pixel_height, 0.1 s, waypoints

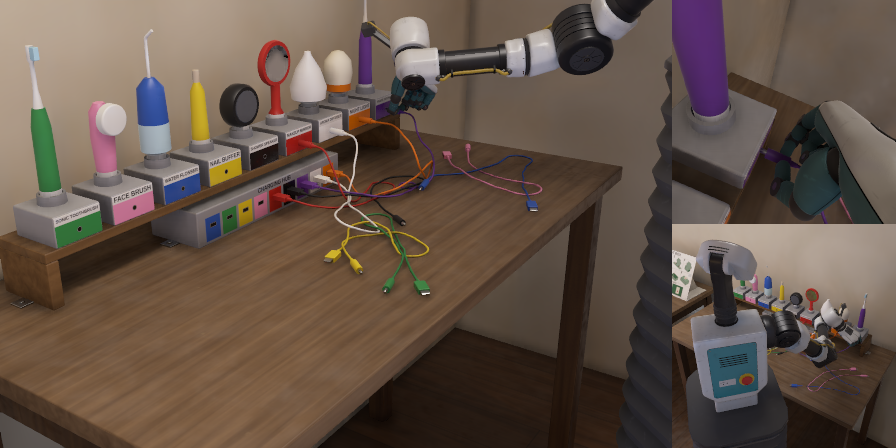R 124 440 1694, -30 93 20, 57 0 82, 0, tips 17 36 106, 19 55 109, 7 45 63, -10 43 56, -22 42 51. Base. Camera 533, 0 38 93, 100 1 0

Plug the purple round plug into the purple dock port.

R394112095500500500500t505528479i507474477m500500500r499499501l501500500 B500500500
